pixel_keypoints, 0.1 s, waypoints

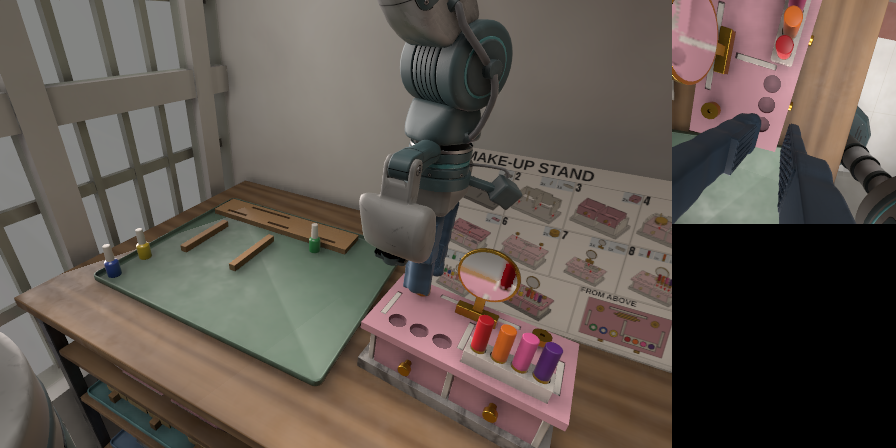R 104 70 463, -2 88 47, -56 38 -73, 24. Base. Camera 483, 4 -87 -49

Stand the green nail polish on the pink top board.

R500405770505506734489521749 B500501500
